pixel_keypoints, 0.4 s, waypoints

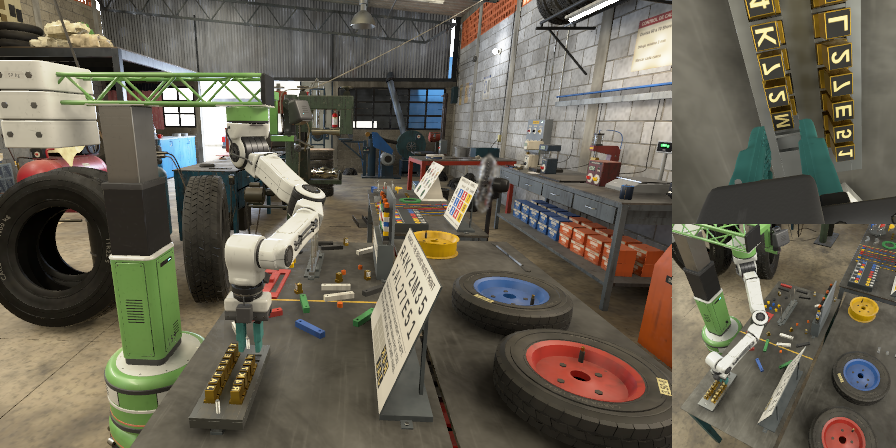R -196 276 911, -1 97 25, -100 -2 3, 26. Base. Camera 588, 1 -97 -25

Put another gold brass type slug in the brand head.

R426559644438623640417626628 B500500500
